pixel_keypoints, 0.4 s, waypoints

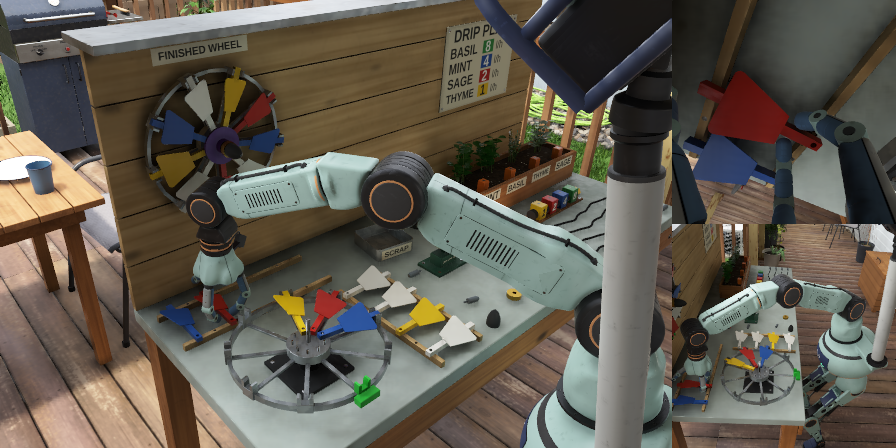R -231 174 1181, -3 85 52, 64 42 -64, 83, tips 0 -108 131, 18 11 147, -18 10 147. Base. Camera 1607, 0 -87 -49

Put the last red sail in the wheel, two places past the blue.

R382554500376611494397641507t500501500i491494500m509495500 B500500500
